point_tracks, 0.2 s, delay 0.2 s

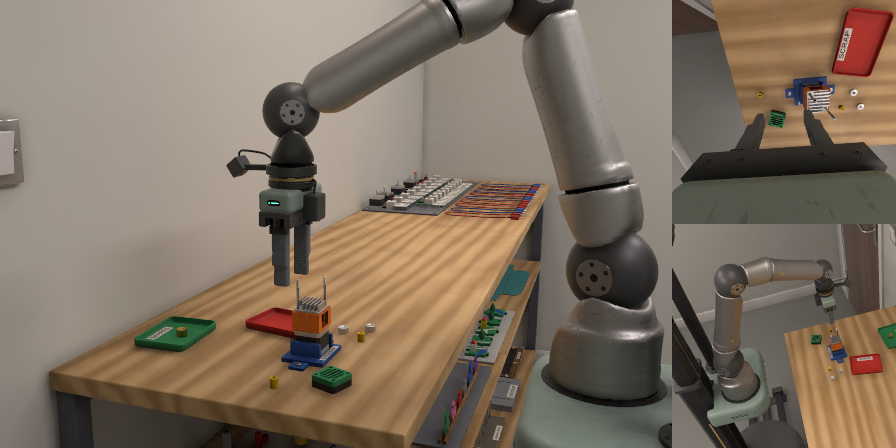R -62 67 996, -1 98 20, 36 -18 91, 56. Camera 414, 0 -98 -20
0: (290.6, 186.1, 0.972)
1: (279.5, 277.1, 0.961)
2: (301.8, 263.9, 1.031)

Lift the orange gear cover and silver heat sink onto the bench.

0: (308.6, 195.8, 1.031)
1: (298.6, 281.7, 1.021)
2: (318.6, 268.8, 1.090)
